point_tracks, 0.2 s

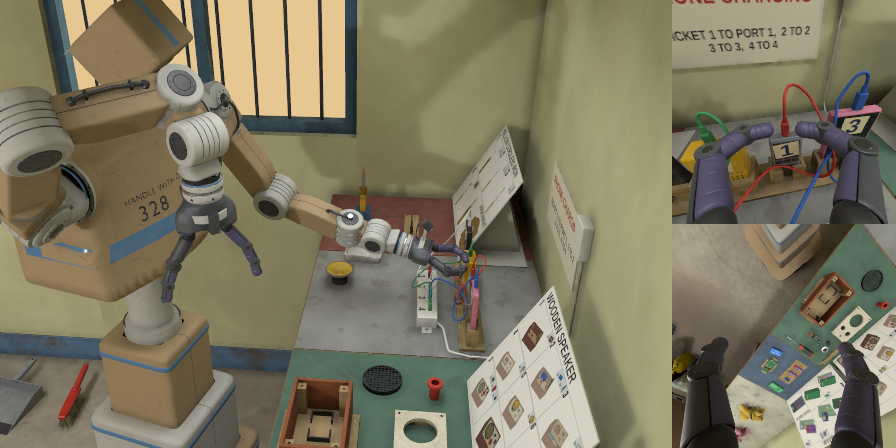R -192 88 1104, 1 88 48, 87 -24 42, 126, tips 0 -74 146, 0 74 147. L 322 100 1710, 95 30 -13, -26 46 -85, 22, tips 0 20 130, 0 -19 131. Base. Camera 1854, -1 -88 -48
0: (204.6, 211.3, 1.047)
1: (166.6, 292.4, 1.073)
2: (255.1, 266.9, 1.135)
3: (0.000, -0.074, 0.146)
4: (0.000, 0.074, 0.147)
10: (420.2, 249.4, 1.726)
11: (467.0, 268.8, 1.693)
12: (468.6, 260.0, 1.728)
13: (0.000, 0.020, 0.130)
14: (0.000, -0.019, 0.131)
base: (0.000, 0.000, 0.000)

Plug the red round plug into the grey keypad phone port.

0: (204.7, 211.3, 1.047)
1: (166.6, 292.4, 1.073)
2: (255.2, 266.9, 1.135)
10: (409.6, 235.7, 1.720)
11: (455.7, 256.2, 1.687)
12: (458.0, 247.7, 1.721)
14: (0.000, -0.019, 0.130)
